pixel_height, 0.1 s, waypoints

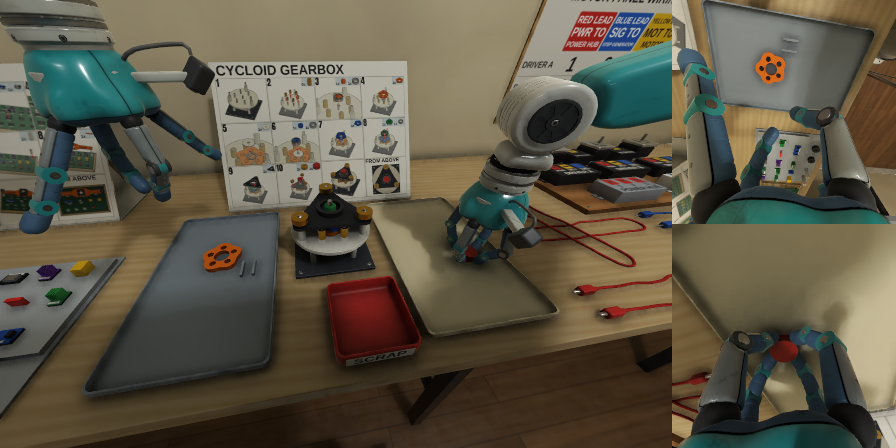R 224 271 271, 0 100 0, -57 0 82, 22, tips 0 -17 123, 18 0 123, 0 19 123, -19 0 123. L -215 127 231, 0 100 -1, 88 0 -47, 22, tips 0 18 123, 92 0 112, 0 -18 123, -91 0 113. Base. Head -10 38. Camera 287, 0 62 79, 100 0 0

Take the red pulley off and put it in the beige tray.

R467252014500500500504t500497500i503500500m500503500r497500500 L150186160500499500499i503500497m500501500r496500496 B500500500
